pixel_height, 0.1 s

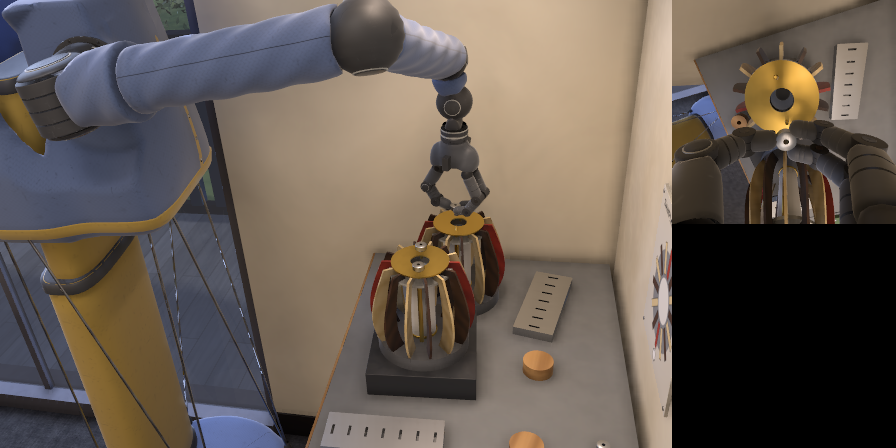R 195 805 1391, -1 100 -1, 84 1 -54, 12, tips 0 -19 157, 15 15 160, -15 15 159. Base. Camera 1071, -5 51 86, 100 10 0

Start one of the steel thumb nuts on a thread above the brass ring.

R454218242501500499488t500510495i500489495m500490495 B500500500
